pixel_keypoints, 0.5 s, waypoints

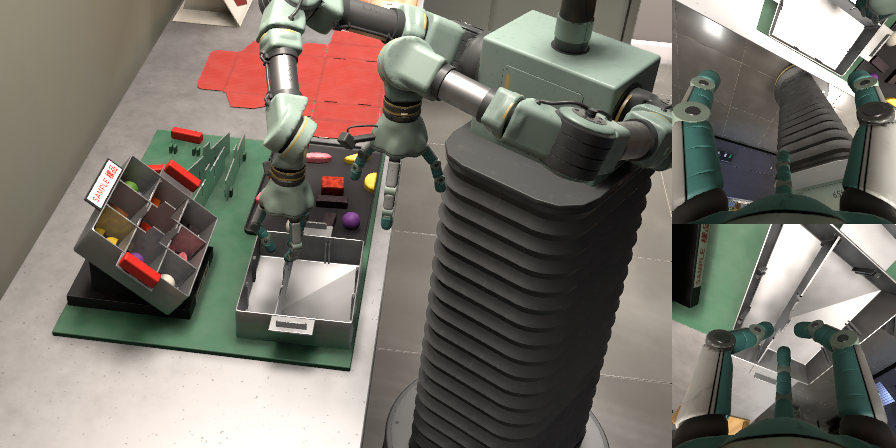R -93 42 1843, -7 81 59, 99 12 -5, 28, tips 0 -22 147, 19 11 146, -20 11 147. L 96 -51 1682, -4 80 59, -76 -41 51, 142, tips 0 82 147, 71 -41 147, -71 -41 147. Base. Camera 1259, 4 -81 -59

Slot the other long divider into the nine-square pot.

R398345518370416517397432518t500500500i501500499m500500499 L562358500519423500596482500 B500500500
